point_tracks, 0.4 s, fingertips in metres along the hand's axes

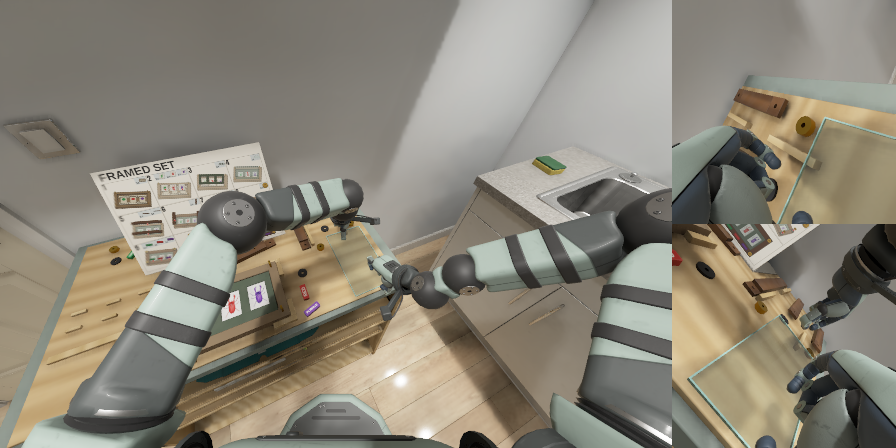R 111 149 617, -9 54 84, -44 -78 45, 28, tips 13 11 91, 13 67 91, 5 36 63, -8 34 56. L 21 23 719, -2 74 67, 7 67 -74, 28, tips 13 -11 91, 13 -68 92, 5 -36 62, -9 -34 55. Base. Head 0 47. Camera 1450, 0 -68 -73
0: (387.6, 259.8, 0.517)
1: (379.8, 285.1, 0.606)
2: (370.7, 269.5, 0.628)
3 thumb: (0.013, 0.011, 0.091)
4 index: (0.013, 0.067, 0.091)
5 middle: (0.005, 0.036, 0.063)
6 ring: (-0.008, 0.034, 0.056)
10: (343.2, 199.8, 0.638)
11: (342.3, 235.4, 0.701)
12: (340.9, 224.9, 0.737)
13 thumb: (0.013, -0.011, 0.091)
14 index: (0.013, -0.068, 0.092)
15 middle: (0.005, -0.036, 0.062)
16 ring: (-0.009, -0.034, 0.055)
base: (0.000, 0.000, 0.000)
head: (0.000, 0.819)

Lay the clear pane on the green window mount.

0: (385.5, 261.9, 0.524)
1: (378.0, 286.6, 0.614)
2: (369.5, 271.0, 0.636)
3 thumb: (0.013, 0.011, 0.090)
4 index: (0.013, 0.068, 0.091)
10: (342.7, 200.6, 0.645)
11: (342.0, 235.8, 0.708)
12: (340.8, 225.4, 0.744)
